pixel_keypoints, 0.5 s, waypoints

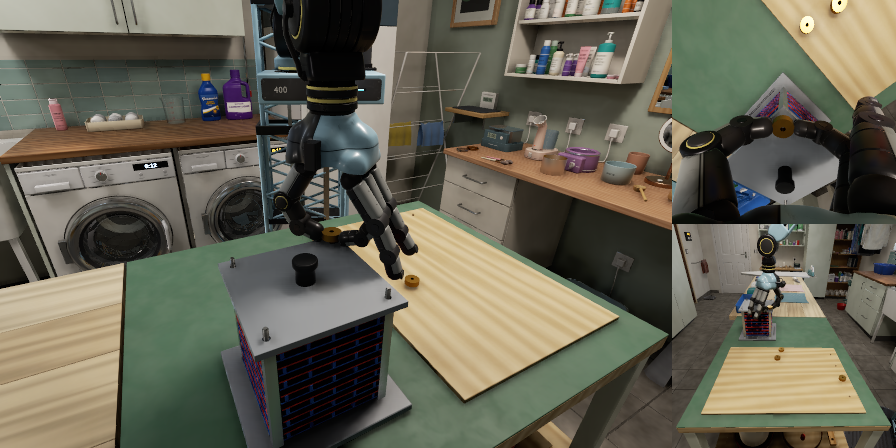R -5 23 496, -1 89 45, 93 17 -33, 22, tips 0 -25 157, 30 103 173, 0 20 159, -30 97 176. Base. Camera 413, 1 -90 -44

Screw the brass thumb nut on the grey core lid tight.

R496397499480523484512522515t500499500i500499501m500501500r500500500 B500500500
